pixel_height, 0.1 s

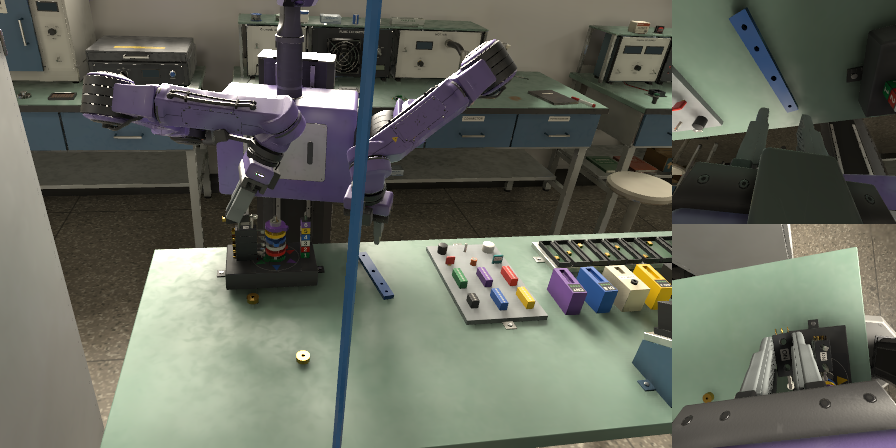R -177 510 901, -43 89 -14, -21 6 98, 21. L 102 590 966, 8 95 29, -96 0 29, 35. Base. Camera 698, 3 51 86, 100 -5 0

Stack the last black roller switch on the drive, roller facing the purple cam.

R240201190500507500479 L373249069504444500500 B500500500
